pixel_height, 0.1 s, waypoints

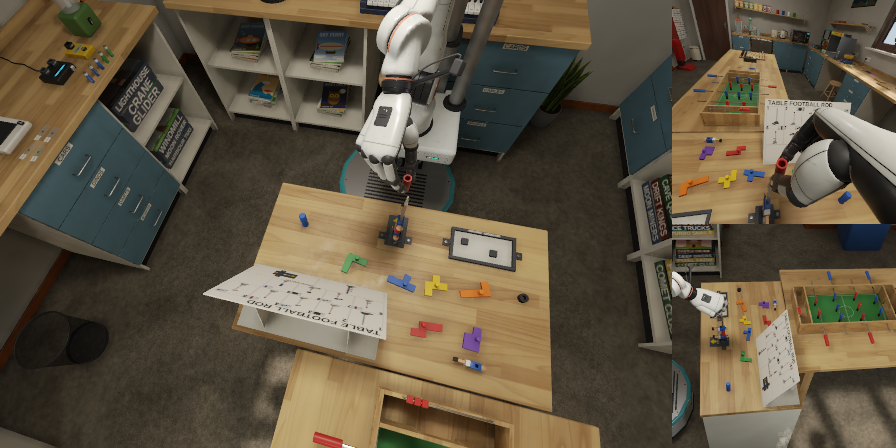R 123 627 379, 33 90 -28, -62 -2 -79, 4, tips 22 48 176, 23 82 178, 9 64 89, -15 61 80, -31 60 72. Base. Camera 958, -5 91 40, 100 6 0

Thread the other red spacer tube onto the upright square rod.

R411184326500501500496t502514496i502485495m500499500r500500500l501499501 B500500500
